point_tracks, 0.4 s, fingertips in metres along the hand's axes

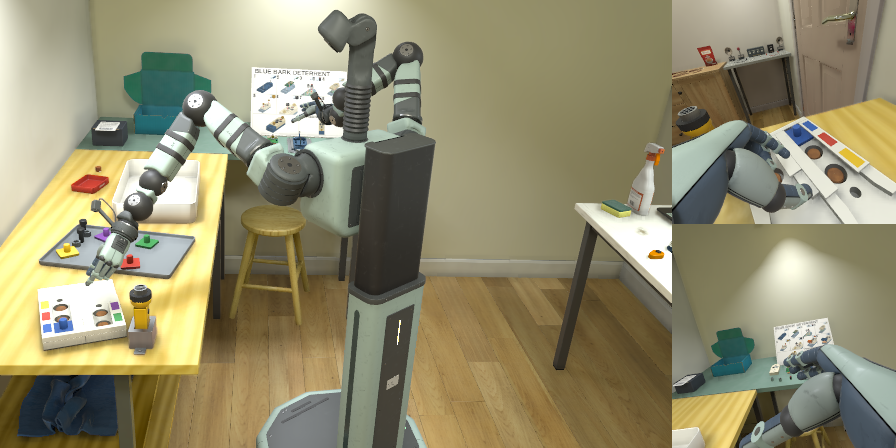R -120 -355 2222, -88 20 43, 26 -56 79, 81, tips 13 -10 103, 18 89 104, 3 90 105, -11 90 102. L -577 123 1616, -64 75 15, -27 -41 87, 23, tips 12 -15 105, 13 -64 105, 6 -37 62, -8 -34 55. Base. Camera 911, 7 -91 -41
0: (330.5, 102.4, 2.171)
1: (293.1, 119.6, 2.183)
2: (302.5, 106.0, 2.262)
3 thumb: (0.013, -0.010, 0.103)
4 index: (0.018, 0.089, 0.104)
5 middle: (0.003, 0.090, 0.105)
6 ring: (-0.011, 0.090, 0.102)
10: (119.4, 237.2, 1.599)
11: (89.1, 271.3, 1.635)
12: (88.4, 279.9, 1.598)
13 thumb: (0.012, -0.015, 0.105)
14 index: (0.013, -0.064, 0.105)
15 middle: (0.006, -0.037, 0.062)
16 ring: (-0.008, -0.034, 0.055)
base: (0.000, 0.000, 0.000)

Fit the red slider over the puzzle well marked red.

0: (330.7, 102.4, 2.170)
1: (293.2, 119.5, 2.182)
2: (302.6, 106.0, 2.261)
10: (139.1, 222.2, 1.689)
11: (111.7, 254.5, 1.731)
12: (110.5, 262.4, 1.693)
13 thumb: (0.013, -0.015, 0.105)
